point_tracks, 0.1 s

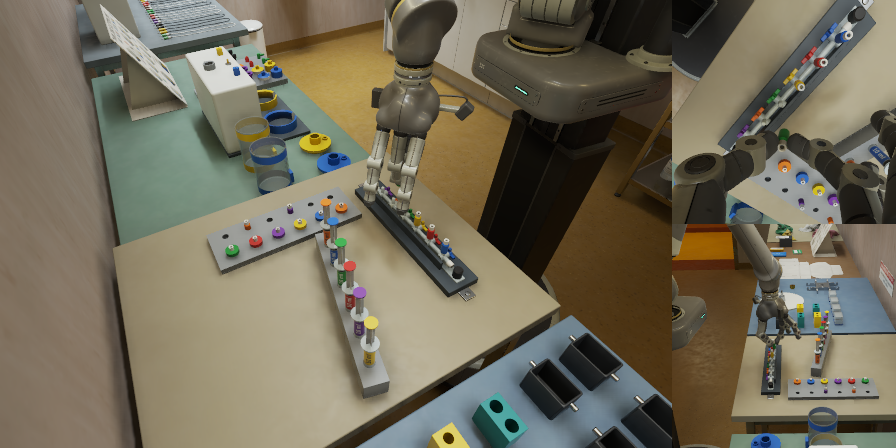R 125 -101 735, 2 74 68, -40 63 -67, 7, tips 0 -17 175, 30 94 176, 0 13 177, -30 95 176. Base. Camera 599, -4 -71 -70
0: (407.4, 111.3, 0.654)
1: (402.8, 166.2, 0.744)
2: (398.7, 173.8, 0.726)
3: (0.000, -0.017, 0.175)
4: (0.030, 0.094, 0.176)
5: (0.000, 0.013, 0.177)
6: (-0.030, 0.095, 0.176)
base: (0.000, 0.000, 0.000)

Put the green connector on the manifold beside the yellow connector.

0: (413.2, 128.3, 0.673)
1: (407.6, 181.1, 0.760)
2: (405.8, 187.0, 0.746)
3: (0.000, -0.011, 0.173)
5: (0.000, 0.004, 0.174)
